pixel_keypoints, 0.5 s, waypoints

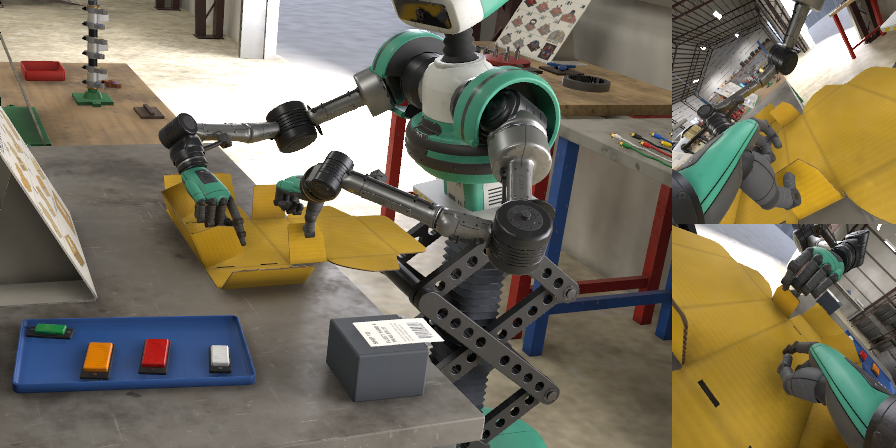R -235 23 1903, -2 97 26, 68 20 -70, 0, tips 33 78 95, 29 110 121, 5 40 64, -10 38 58, -22 37 55. L -70 0 1837, -22 77 59, 33 63 -70, 25, tips 18 -19 107, 17 -74 108, 6 -44 75, -10 -40 66, -21 -39 60. Base. Camera 688, 9 -94 -34

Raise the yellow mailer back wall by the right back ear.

R382441500377526503383530503t500501500i496485504m500500501r500500500l500500500 L492389476484484469478469469t499499500i500499500m500500500r500500500l500500499 B500500500
